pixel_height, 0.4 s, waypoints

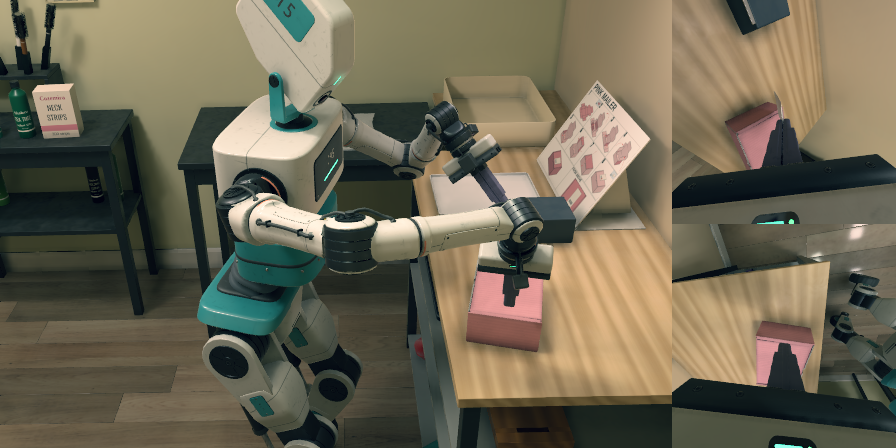R 322 872 1132, 10 93 36, -97 0 26, 0. L 374 840 1429, 57 72 -41, 72 -67 -18, 0. Base. Camera 1031, -1 52 85, 100 3 0

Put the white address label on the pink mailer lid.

R509297160500500500500 L511248188500504507499 B500500500
